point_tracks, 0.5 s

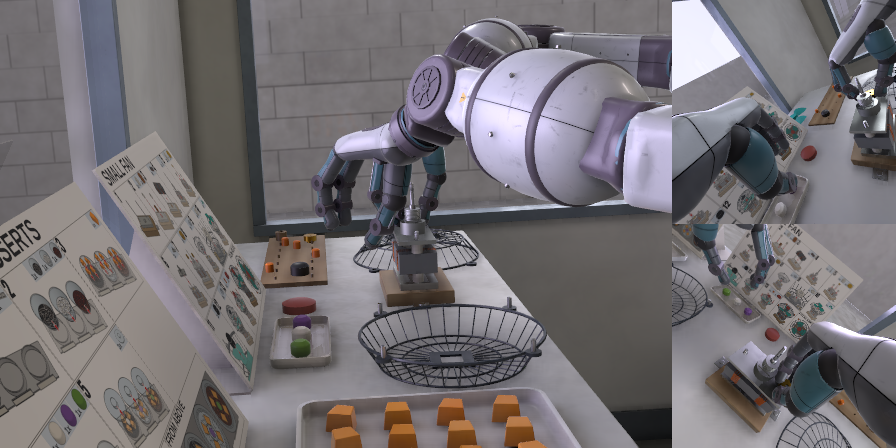R 117 -14 1404, 5 98 20, -96 10 -26, 9, tips 24 42 152, 31 68 153, 6 75 154. L 28 0 1190, -19 88 43, 68 44 -59, 40, tips 22 -28 153, 30 -88 154, 6 -88 154. Base. Camera 386, -5 -98 -20
0: (407.6, 137.0, 1.381)
1: (419.1, 213.1, 1.408)
2: (401.7, 215.0, 1.400)
3: (0.024, 0.042, 0.152)
4: (0.031, 0.068, 0.153)
5: (0.006, 0.075, 0.154)
10: (375.2, 139.2, 1.138)
11: (372.1, 233.3, 1.172)
12: (340.6, 213.3, 1.208)
13: (0.022, -0.028, 0.153)
14: (0.030, -0.088, 0.154)
15: (0.006, -0.088, 0.154)
base: (0.000, 0.000, 0.000)

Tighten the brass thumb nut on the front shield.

0: (405.6, 137.2, 1.384)
1: (414.6, 214.2, 1.404)
2: (402.4, 213.8, 1.412)
3: (0.023, 0.066, 0.143)
4: (0.029, 0.057, 0.149)
5: (0.007, 0.061, 0.149)
10: (375.0, 139.2, 1.138)
11: (371.9, 233.3, 1.172)
12: (340.5, 213.4, 1.208)
